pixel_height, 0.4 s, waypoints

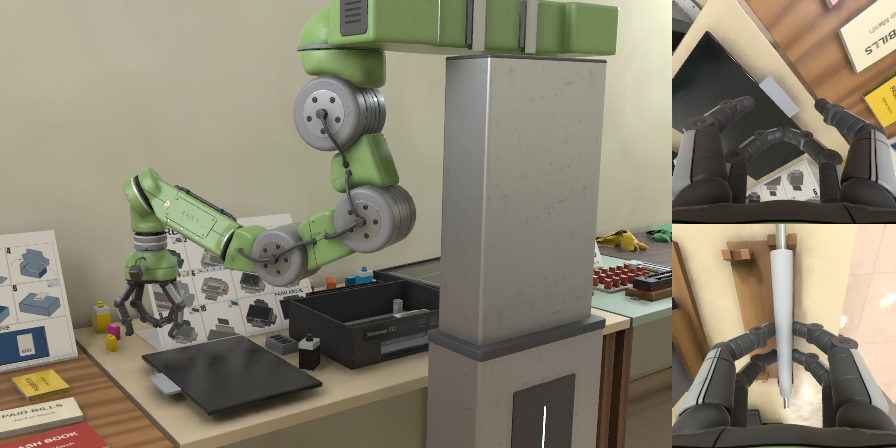R 553 523 1775, 0 100 0, 53 0 -85, 10, tips 18 -13 146, 18 13 146, -18 14 145, -18 -13 145. L -339 423 1302, 0 100 0, -99 0 13, 66, tips 18 41 146, 18 -41 146, -18 -5 139, -18 5 139. Base. Camera 567, 0 17 99, 100 0 0

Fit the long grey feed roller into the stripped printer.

R547273131501500500490t500520490i500472484m500472485r500528485 L154326144500500500501t500500500i500500500m500520487r500480487 B500500500
